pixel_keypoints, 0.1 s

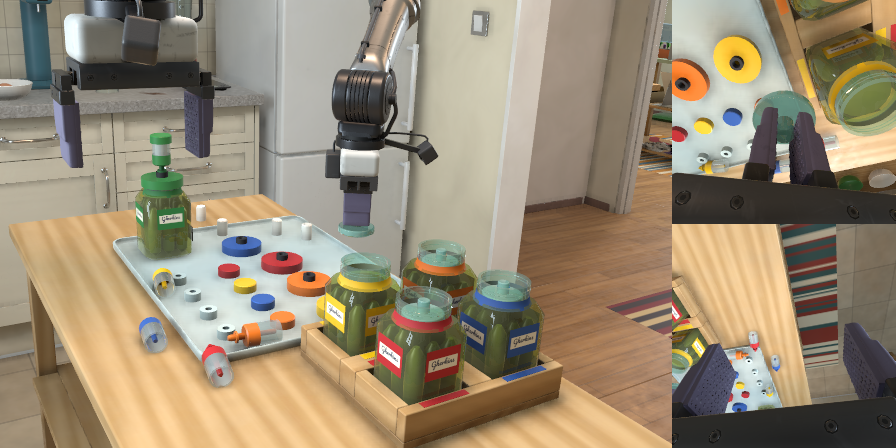R -167 -67 618, -4 95 32, -87 12 -47, 94. L 30 -14 1080, -4 95 32, -2 32 -95, 15. Base. Camera 1330, 4 -95 -32

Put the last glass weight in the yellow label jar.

R295158500 L532365440528497444527487441 B500500500
